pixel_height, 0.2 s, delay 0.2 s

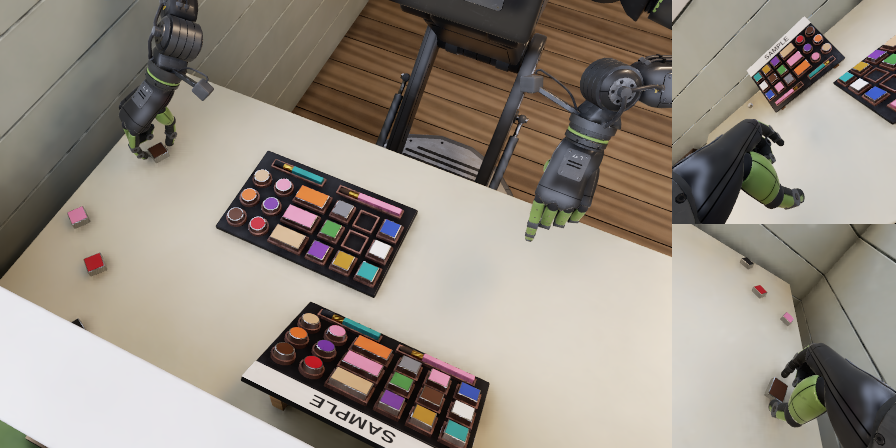R -339 938 745, 0 100 0, -80 0 -61, 22, tips 15 21 124, 15 73 125, 6 44 74, -10 40 66, -22 39 59. L 317 841 534, 0 100 0, 45 0 89, 48, tips 15 -4 125, 15 -89 125, 6 -44 74, -10 -40 66, -22 -39 59. Base. Camera 965, 0 85 52, 100 0 0

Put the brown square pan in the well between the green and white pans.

R156149018500500500490t500506500i500492500m500500500r500500500l500500500 L538213124500500500499t500500500i500500500m500500499r500500500l500500500 B500500500
